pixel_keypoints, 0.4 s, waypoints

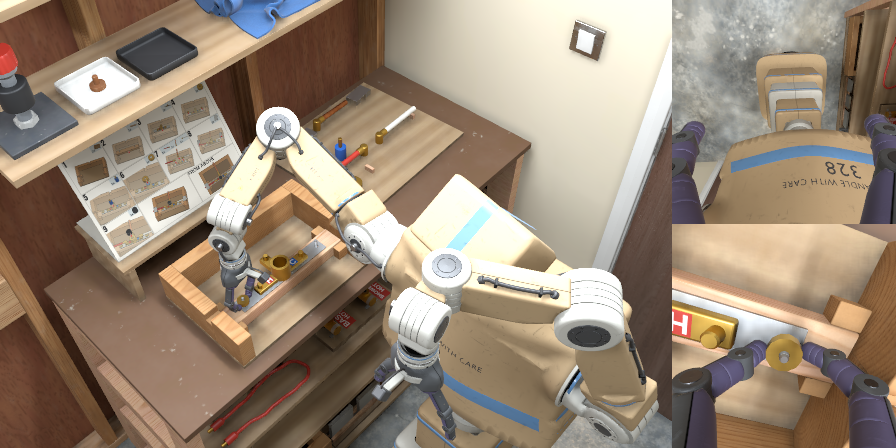R -221 180 1715, 5 67 74, -49 66 -57, 25, tips 0 -21 146, 0 21 147. L 126 287 1156, 5 67 74, -71 -50 50, 126, tips 0 75 146, 0 -74 147. Base. Camera 1446, -4 -67 -74

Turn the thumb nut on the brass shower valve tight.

R399564500410605497403616504t500518492i500473487 L579705500 B500500500
